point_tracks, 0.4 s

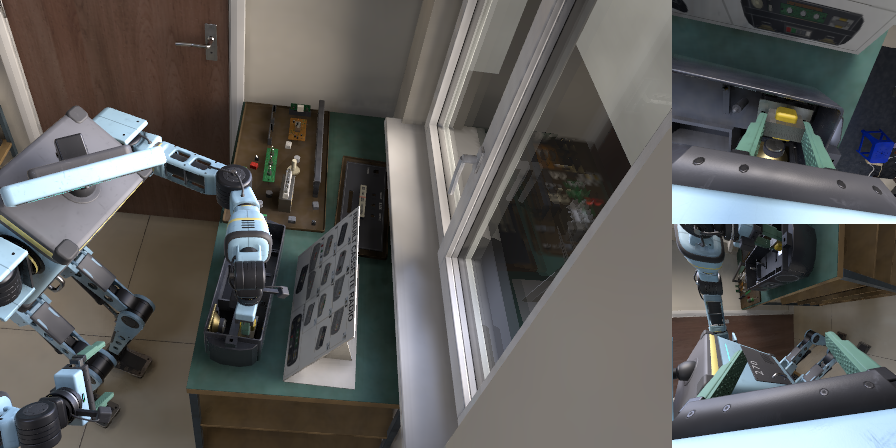R -504 318 1280, 18 -25 95, 6 97 24, 110. L -232 256 1559, -13 65 75, -10 74 -66, 46. Base. Camera 1461, 13 -65 -75
0: (67.3, 400.0, 1.166)
1: (96.6, 342.8, 1.265)
2: (106.1, 397.6, 1.296)
10: (247.7, 295.0, 1.470)
11: (244.2, 331.5, 1.537)
12: (249.4, 309.9, 1.582)
base: (0.000, 0.000, 0.000)

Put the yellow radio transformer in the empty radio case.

0: (67.2, 400.0, 1.166)
1: (96.6, 342.8, 1.265)
2: (106.1, 397.6, 1.296)
10: (247.8, 296.0, 1.471)
11: (244.8, 330.7, 1.542)
12: (249.1, 312.4, 1.580)
